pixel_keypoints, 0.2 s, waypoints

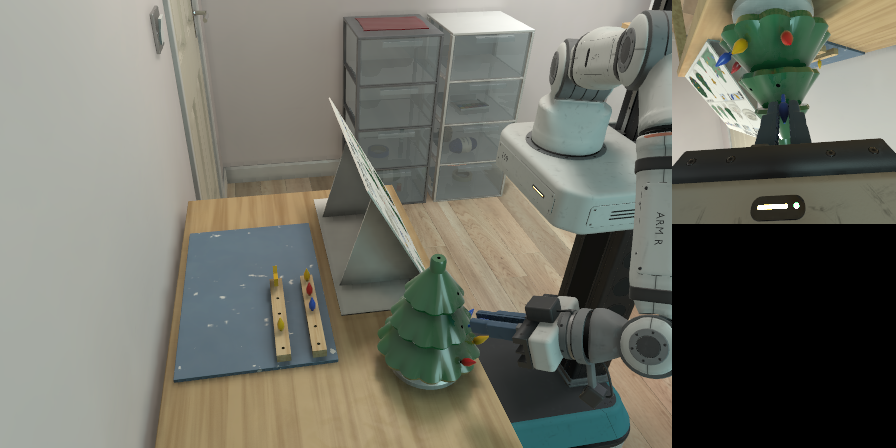R 213 143 778, -72 0 69, -63 42 -66, 11. Base. Camera 1494, 0 -83 -56

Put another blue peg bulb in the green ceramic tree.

R725663515645639508640650517 B500500500
